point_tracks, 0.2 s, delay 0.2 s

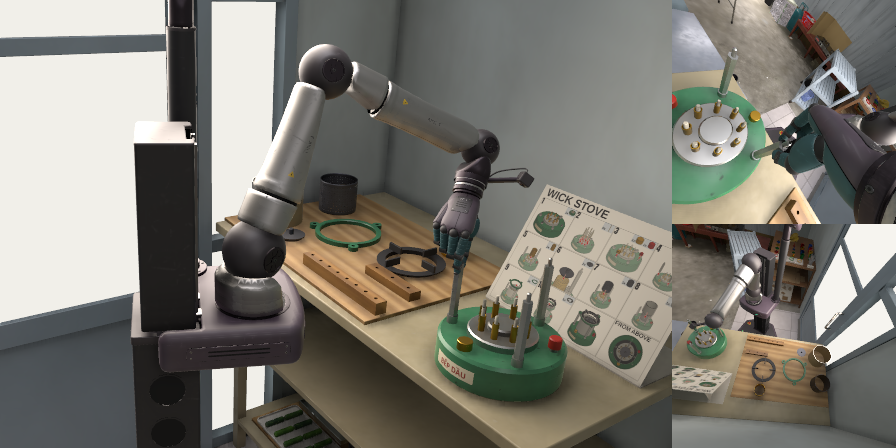R 240 80 1413, -6 93 37, -42 31 -85, 7, tips 16 31 124, 16 60 125, 7 45 63, -10 43 56, -22 42 51. Base. Camera 776, 6 -93 -37
0: (465.7, 206.5, 1.369)
1: (459.9, 261.8, 1.425)
2: (456.1, 266.7, 1.402)
3: (0.016, 0.031, 0.124)
4: (0.016, 0.060, 0.125)
5: (0.007, 0.045, 0.063)
6: (-0.010, 0.043, 0.056)
7: (-0.022, 0.042, 0.051)
base: (0.000, 0.000, 0.000)

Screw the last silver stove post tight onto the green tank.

0: (465.8, 207.0, 1.368)
1: (455.4, 261.1, 1.428)
2: (460.7, 268.3, 1.398)
3: (0.016, 0.028, 0.124)
4: (0.016, 0.065, 0.125)
5: (0.007, 0.044, 0.066)
6: (-0.010, 0.042, 0.058)
7: (-0.022, 0.041, 0.053)
